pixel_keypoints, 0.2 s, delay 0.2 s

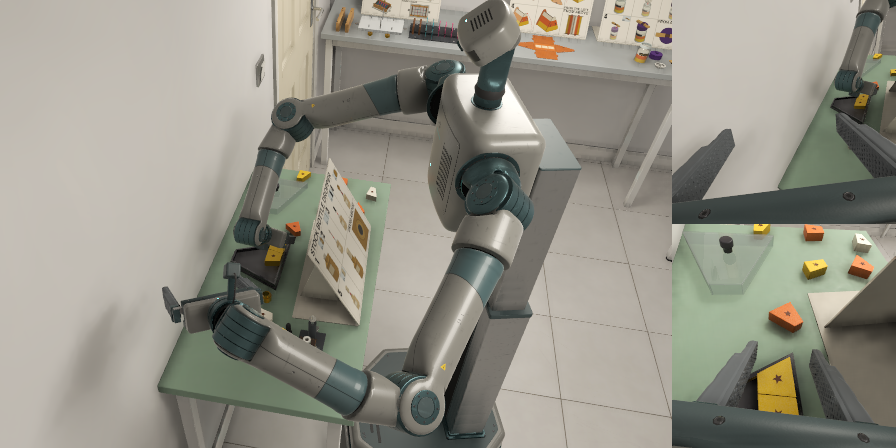R -171 38 1862, 24 7 97, 92 29 -25, 66. L -260 123 1171, -43 -18 88, 90 -15 41, 128. Base. Camera 1350, 5 -74 -67

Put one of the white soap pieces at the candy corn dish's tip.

R444471553458475547474496535 L383620500 B500500500
